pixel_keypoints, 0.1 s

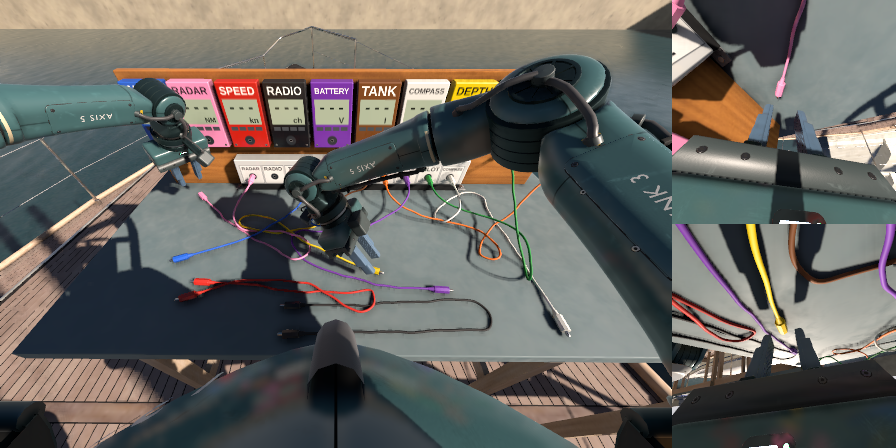R 70 74 492, 57 71 41, 35 -66 66, 31. L -365 -117 607, -26 47 85, -69 52 -50, 31. Base. Head 0 46. Camera 440, 0 -70 -72

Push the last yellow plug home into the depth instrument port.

R495501542529574526535545524 L339374500 B500500500
